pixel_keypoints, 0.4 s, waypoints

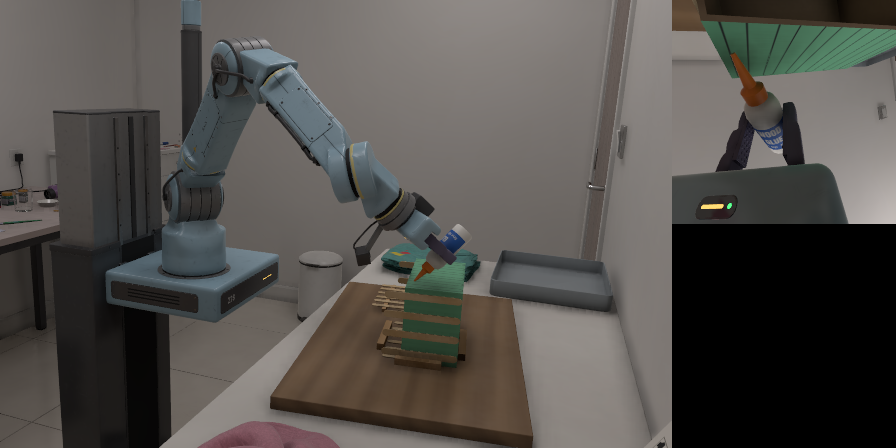R 167 42 992, 72 62 31, -21 -23 95, 32. Base. Camera 451, 4 -98 -22

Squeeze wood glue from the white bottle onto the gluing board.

R548469505605545508594533503 B500500500
